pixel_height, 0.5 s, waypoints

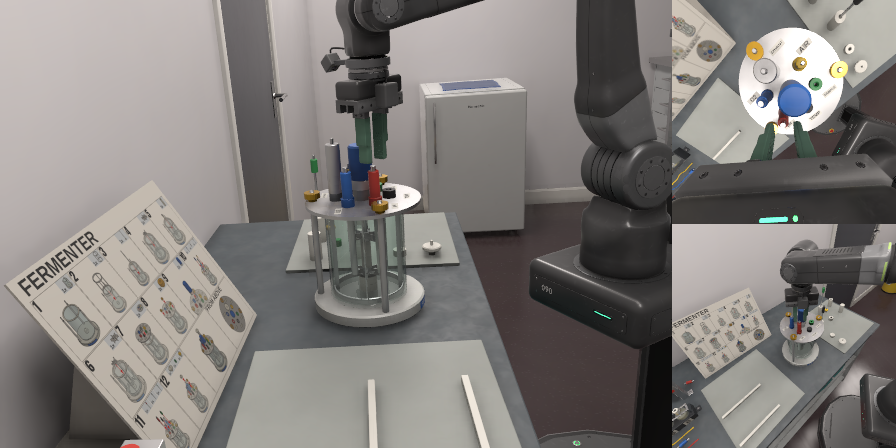R 43 224 991, 0 100 -1, 68 1 74, 26. Base. Camera 512, -3 32 95, 100 8 0

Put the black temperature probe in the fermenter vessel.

R365115342500490500510 B500500500
